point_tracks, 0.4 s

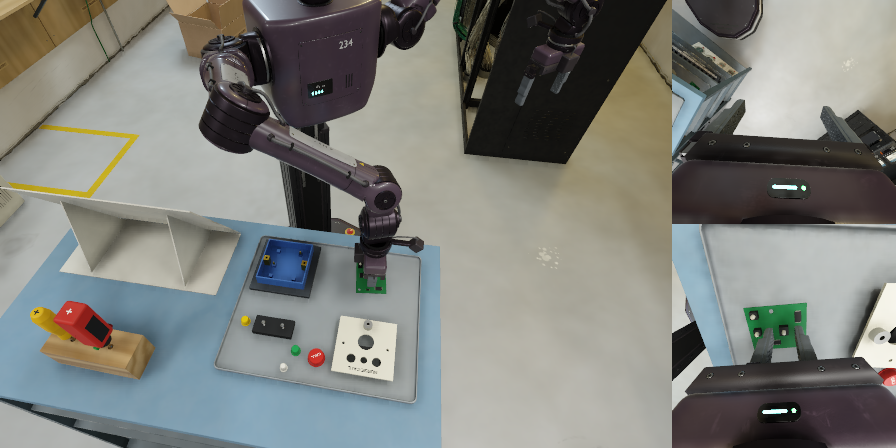R 86 125 918, 0 63 78, -5 78 -63, 30. L 507 -327 945, 0 63 78, 89 -35 28, 110. Base. Camera 822, -1 -63 -78
0: (374.3, 245.9, 0.825)
1: (370.4, 265.8, 0.934)
2: (370.7, 283.6, 0.902)
10: (559.6, 44.7, 0.852)
11: (556.6, 86.0, 0.963)
12: (517.9, 99.1, 0.926)
base: (0.000, 0.000, 0.000)

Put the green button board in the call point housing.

0: (374.2, 248.5, 0.832)
1: (370.3, 273.2, 0.932)
2: (370.4, 280.2, 0.919)
10: (560.0, 44.8, 0.852)
11: (556.8, 86.2, 0.963)
12: (518.2, 99.3, 0.927)
